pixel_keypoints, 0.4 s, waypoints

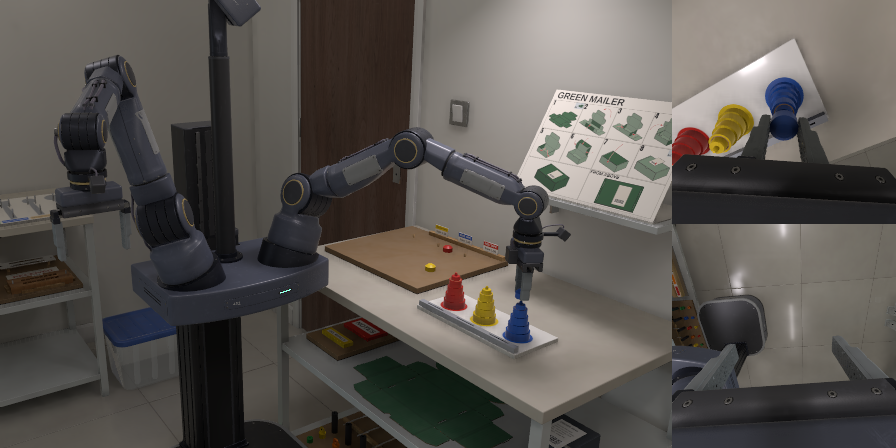R -461 46 1278, -1 95 30, -81 17 -56, 110. L 446 163 1601, -1 95 30, 4 30 -95, 31. Base. Camera 754, 1 -96 -30

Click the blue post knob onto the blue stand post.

R254443500293525500224544500 L688536502686611506681601499 B500500500
